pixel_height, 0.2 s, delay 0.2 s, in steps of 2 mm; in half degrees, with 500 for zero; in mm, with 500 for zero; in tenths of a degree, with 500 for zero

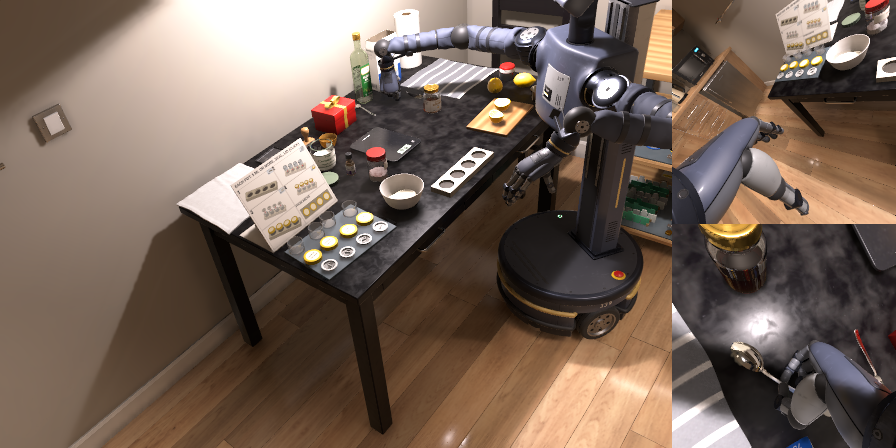R 99 1109 2252, 25 78 57, -15 61 -78, 0, tips 18 37 107, 19 52 109, 7 45 62, -10 43 56, -22 42 51. L 364 935 1230, 0 100 0, 100 0 9, 96, tips 15 12 123, 21 -106 124, 4 -106 125, -13 -107 122, -28 -104 102. Base. Camera 1875, -9 61 78, 99 15 0

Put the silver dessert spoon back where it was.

R398093383500500500514t499489500i498515499m500498507r500499505l500498504 L528192470
